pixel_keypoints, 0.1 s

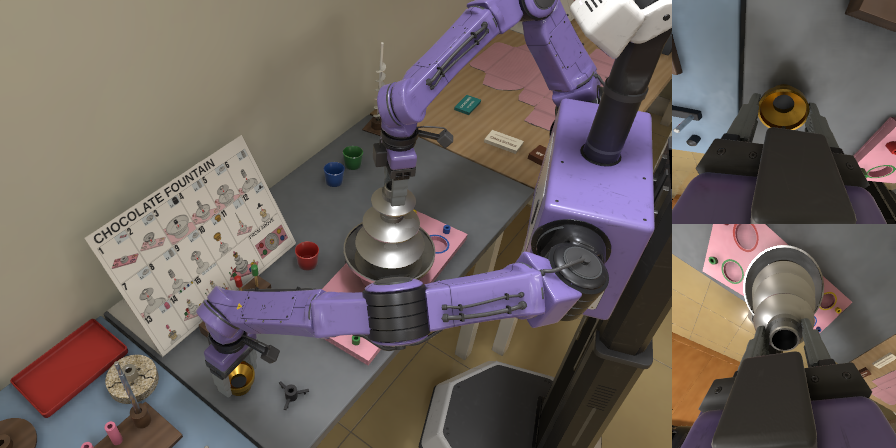R 119 -68 1253, 0 71 70, -16 -69 70, 49. L -196 301 1228, 0 71 71, 58 -58 58, 64. Base. Camera 1116, 0 -71 -71

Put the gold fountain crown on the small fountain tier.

R561379501562471495552428506 L396656488415691487391730491 B500500500
